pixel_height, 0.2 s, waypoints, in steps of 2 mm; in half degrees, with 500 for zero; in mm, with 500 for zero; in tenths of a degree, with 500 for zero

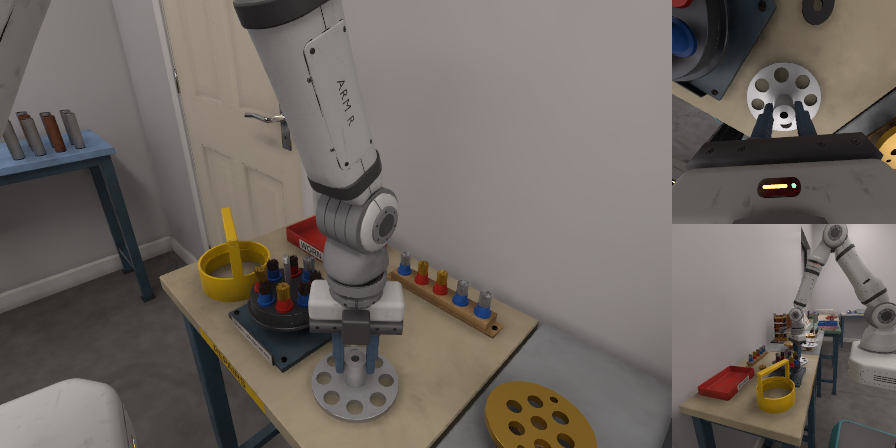R 21 402 356, 0 100 0, 100 0 -5, 29. Base. Camera 1243, -1 47 88, 100 1 0

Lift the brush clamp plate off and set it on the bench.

R354361420500500500513 B500500500
